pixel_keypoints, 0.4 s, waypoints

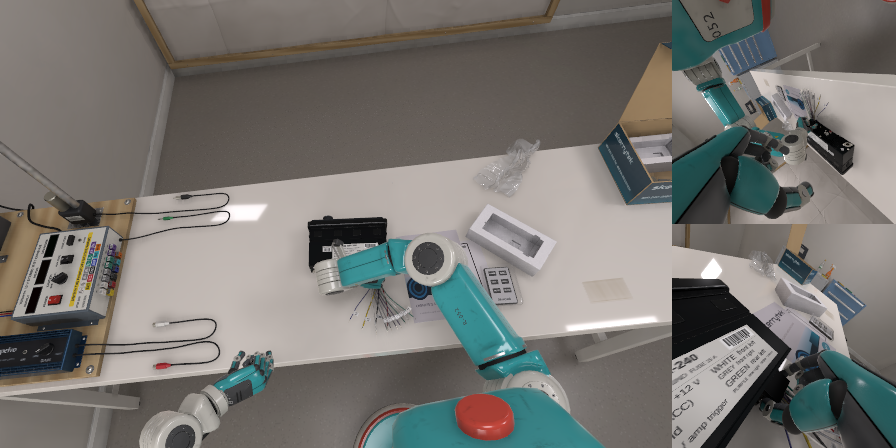R 82 108 828, 9 18 98, 99 -9 -7, 14, tips 10 17 82, 10 52 83, 4 29 43, -7 28 39, -14 27 35. L -131 212 594, -2 -46 89, -100 -1 -3, 20, tips 10 -10 82, 10 -52 83, 4 -29 49, -7 -26 44, -14 -26 40. Camera 808, -7 -49 -87

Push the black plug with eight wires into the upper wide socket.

R536564501531569501540568502t502508498i501491499m500500501r500500499l500500500 L403799500404695500432695500t500500500i500499500m500500500r500500500l500500499
